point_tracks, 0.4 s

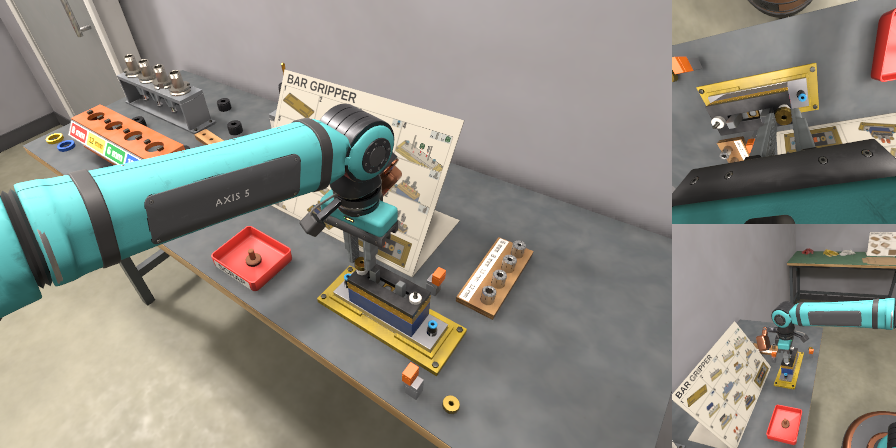R 42 56 734, 9 73 68, -80 -36 48, 22. Camera 666, -9 -73 -68
0: (356.9, 201.7, 0.653)
1: (371.4, 262.1, 0.724)
2: (350.3, 252.0, 0.745)

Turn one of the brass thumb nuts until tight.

0: (356.6, 202.2, 0.653)
1: (360.3, 262.0, 0.727)
2: (360.4, 253.0, 0.742)
